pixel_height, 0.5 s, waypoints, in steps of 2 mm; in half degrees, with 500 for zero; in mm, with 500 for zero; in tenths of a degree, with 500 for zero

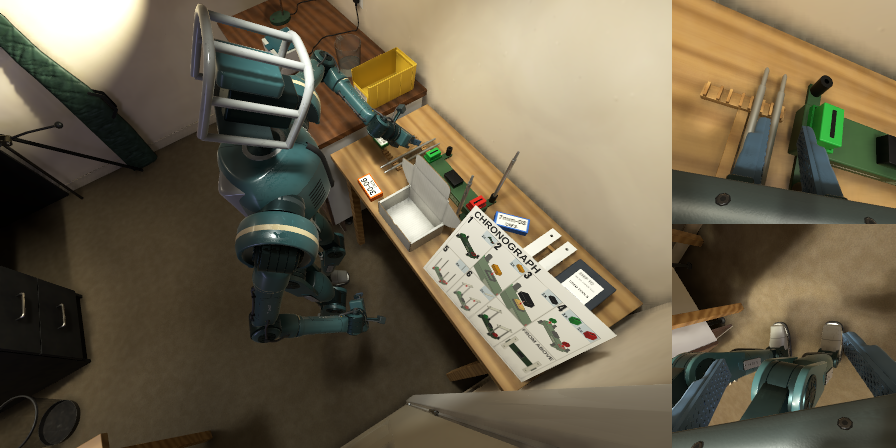R -61 1271 301, 11 90 43, 13 41 -90, 104. L 177 969 866, 68 69 26, 50 -17 -85, 26. Base. Camera 1896, -12 87 47, 99 13 0

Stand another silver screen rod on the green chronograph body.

L412138456520504502500 B500500500
